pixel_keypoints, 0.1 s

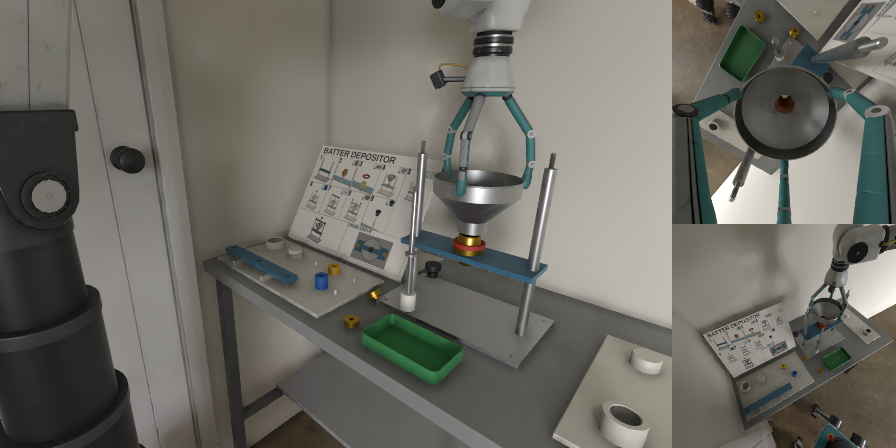R 249 -75 673, 0 95 32, 60 -25 76, 144, tips 0 -75 199, 68 41 200, -70 41 200. Base. Camera 402, 0 -95 -32

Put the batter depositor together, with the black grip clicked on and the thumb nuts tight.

R646334503623451512650429495t500520502i471485502m531485503 B500500500
